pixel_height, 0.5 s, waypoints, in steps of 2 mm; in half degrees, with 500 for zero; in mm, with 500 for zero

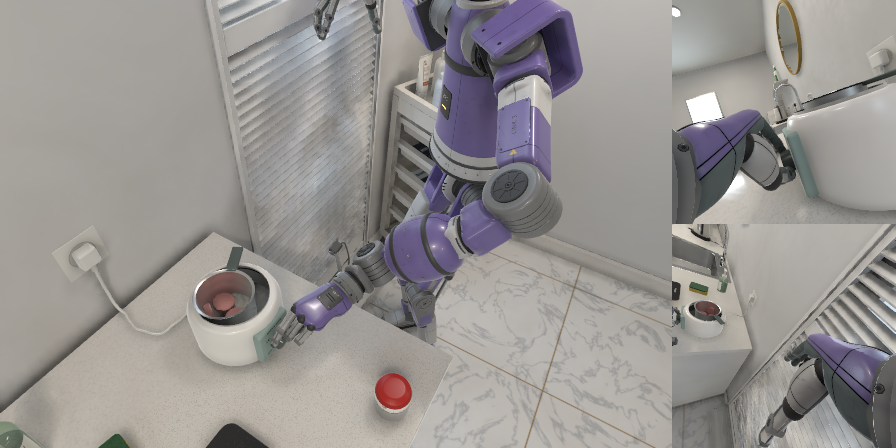R 28 347 924, 0 100 0, -98 0 -22, 96, tips 15 -12 123, 21 106 124, 4 106 125, -13 107 122. L -98 720 433, -61 74 -29, 43 61 66, 10, tips 15 -31 124, 15 -69 125, 6 -45 63, -10 -43 55. Camera 1675, 0 70 71, 100 0 0

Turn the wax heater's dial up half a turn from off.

R349030664 L282335479482501512490t505461479i507542479r500500500
